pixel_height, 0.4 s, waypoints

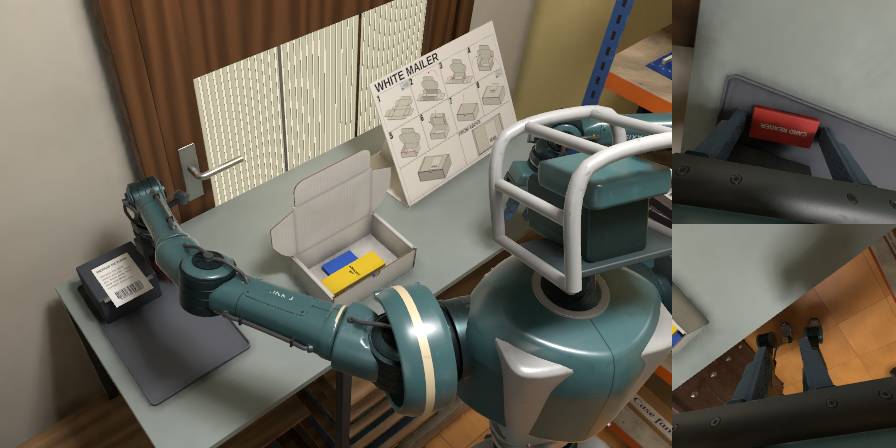R 372 922 929, -20 98 -5, 95 20 24, 35. L -348 1043 889, 1 100 2, 73 1 -68, 85. Base. Camera 1059, 0 72 70, 100 -1 0

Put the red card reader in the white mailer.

R517213137 L166266016500500500481 B500500500
